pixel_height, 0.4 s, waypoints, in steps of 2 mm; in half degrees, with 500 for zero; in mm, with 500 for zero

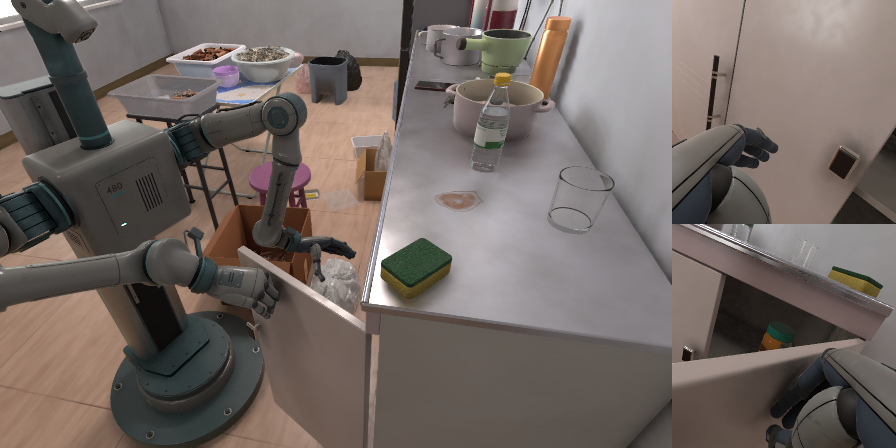R -161 596 542, 25 93 28, 97 -21 -15, 5, tips 15 38 122, 21 58 122, 4 57 123, -13 59 120, -28 60 108. L -17 775 819, 60 58 -56, -68 0 -73, 93, tips 15 19 117, 21 -113 114, 3 -115 117, -12 -114 114, -29 -110 92. Camera 1317, -2 60 80, 100 3 0

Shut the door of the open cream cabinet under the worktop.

R294272361496514484501t500500500i500500500m500501499r500500500l500500500 L338259263507501508500t500501500i500499500m500500500r500501500l500500500
